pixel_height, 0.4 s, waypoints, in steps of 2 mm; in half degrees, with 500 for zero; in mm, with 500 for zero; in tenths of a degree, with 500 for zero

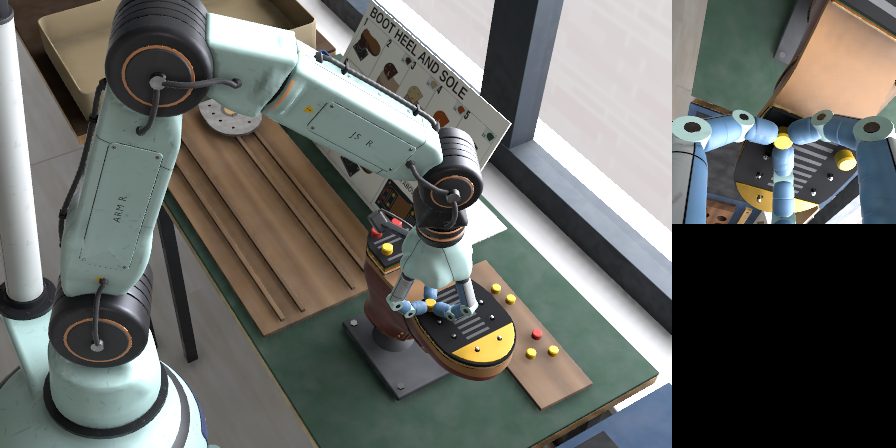R 133 922 738, 0 100 0, 91 0 42, 11, tips 0 -14 131, 12 6 131, -12 6 132. Base. Camera 1947, 0 72 70, 100 -1 0

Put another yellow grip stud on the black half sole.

R429307512500500500509t500494500i505502500m495502500 B500500500
